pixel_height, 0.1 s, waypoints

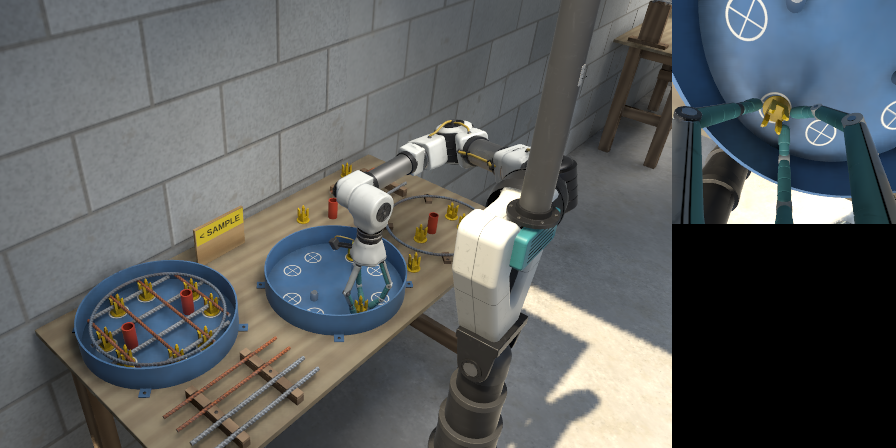R 107 1044 1147, 0 100 0, 67 0 74, 33, tips 0 -38 199, 13 8 200, -13 8 199. Base. Camera 1073, 2 57 82, 100 -4 0

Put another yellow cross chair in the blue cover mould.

R366286075500501500500t500500500i501500500m500500500
